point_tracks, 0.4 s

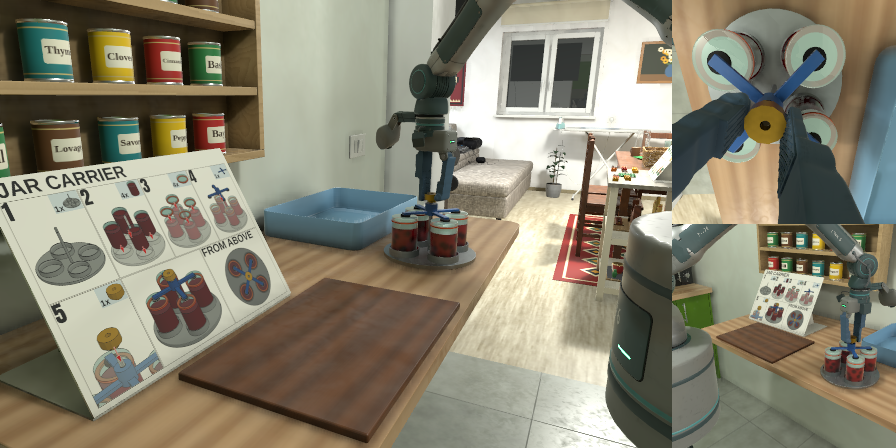R 206 -65 1143, -1 97 24, -69 -18 70, 31. Base. Camera 361, 0 -97 -25
0: (428.1, 141.1, 1.114)
1: (434.7, 195.9, 1.126)
2: (416.5, 192.8, 1.161)
base: (0.000, 0.000, 0.000)

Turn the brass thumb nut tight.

0: (433.4, 141.3, 1.117)
1: (431.2, 195.9, 1.128)
2: (430.5, 192.7, 1.165)
